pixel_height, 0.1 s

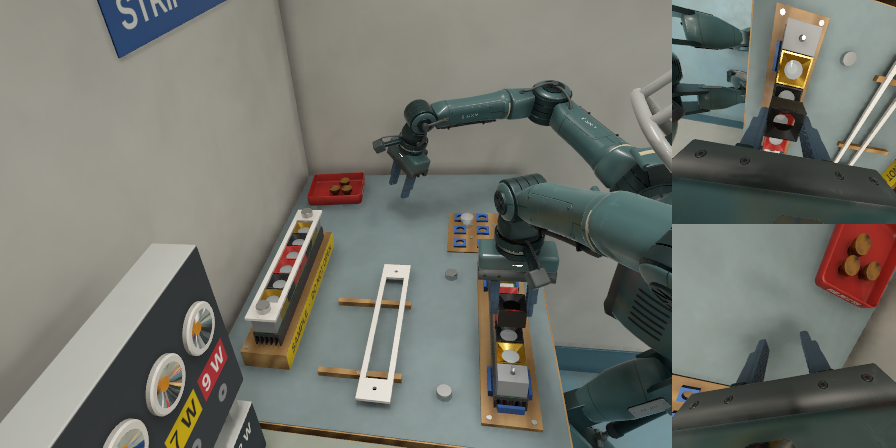R 83 643 1096, -25 95 19, -43 -28 86, 44. L 214 593 591, 0 100 1, -97 0 22, 42. Base. Camera 715, -7 56 83, 99 12 0

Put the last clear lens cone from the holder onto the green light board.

R410188073484548503500 L511305121500500500490 B500500500
